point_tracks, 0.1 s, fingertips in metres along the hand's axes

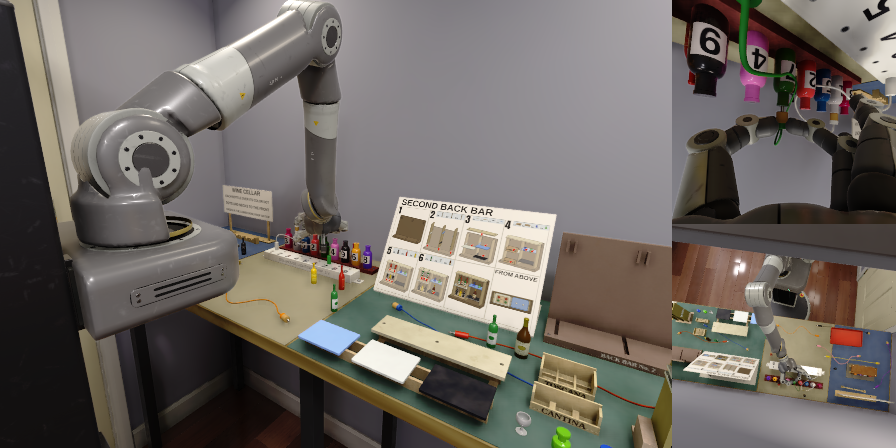R -40 22 1158, 0 29 96, -100 0 1, 8, tips 0 -19 158, 30 94 176, 0 12 161, -30 95 176. Base. Camera 1275, 1 -97 -25
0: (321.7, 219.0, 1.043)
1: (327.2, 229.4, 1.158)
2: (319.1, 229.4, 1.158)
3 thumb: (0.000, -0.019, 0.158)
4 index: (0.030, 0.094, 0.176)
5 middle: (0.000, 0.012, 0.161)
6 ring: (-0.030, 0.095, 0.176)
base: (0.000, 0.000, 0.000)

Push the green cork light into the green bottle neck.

0: (321.7, 219.9, 1.044)
1: (326.1, 230.3, 1.159)
2: (320.2, 230.3, 1.159)
3 thumb: (0.000, -0.012, 0.154)
5 middle: (0.000, -0.001, 0.153)
6 ring: (-0.030, 0.094, 0.177)
